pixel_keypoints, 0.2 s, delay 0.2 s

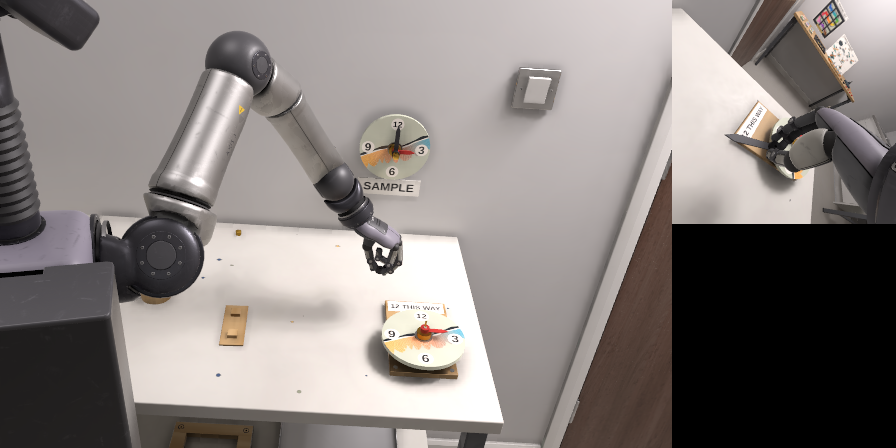R 83 79 1204, -6 84 54, 98 14 -12, 8, tips 13 27 104, 20 49 106, 5 47 105, -9 36 49. Base. Camera 830, 6 -84 -54

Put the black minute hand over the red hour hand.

R595526436581607441591613437t501507498i499495498m500498500r500500500
